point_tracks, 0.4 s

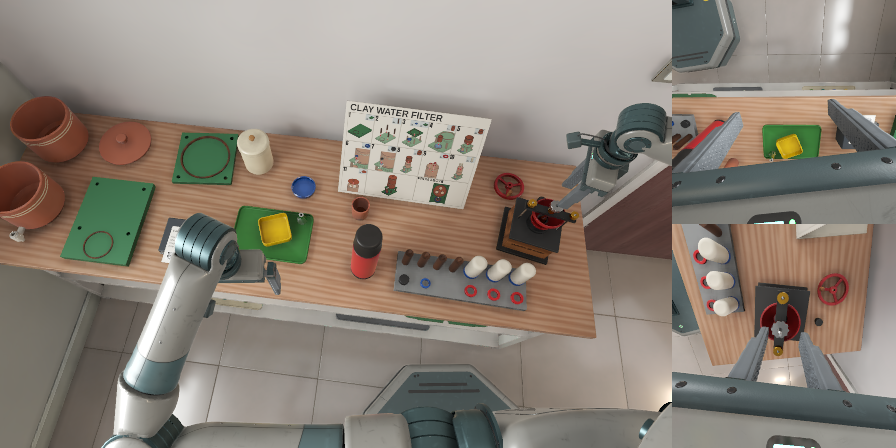R 547 -71 989, 0 39 92, 37 -86 36, 46. L -189 130 851, 0 40 92, -100 1 0, 128. Base. Camera 1827, 0 -40 -92
0: (595.1, 167.0, 0.879)
1: (563.7, 204.7, 0.977)
2: (568.6, 181.4, 1.001)
10: (228.0, 269.4, 0.741)
11: (205.6, 287.4, 0.851)
12: (278.4, 286.6, 0.851)
base: (0.000, 0.000, 0.000)

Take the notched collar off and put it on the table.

0: (594.4, 170.3, 0.882)
1: (564.1, 208.4, 0.979)
2: (567.5, 184.8, 1.004)
10: (228.0, 269.1, 0.742)
11: (205.6, 287.2, 0.852)
12: (278.3, 286.4, 0.852)
